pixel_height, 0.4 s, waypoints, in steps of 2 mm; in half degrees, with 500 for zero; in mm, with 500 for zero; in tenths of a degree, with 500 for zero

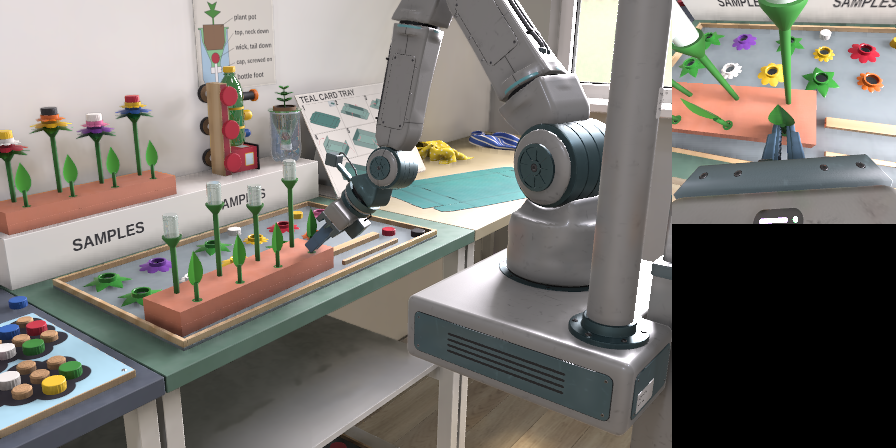R -46 420 1225, -62 71 33, 47 0 88, 7. Base. Camera 1267, 0 30 95, 100 1 0

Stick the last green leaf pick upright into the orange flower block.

R314242424500500500513
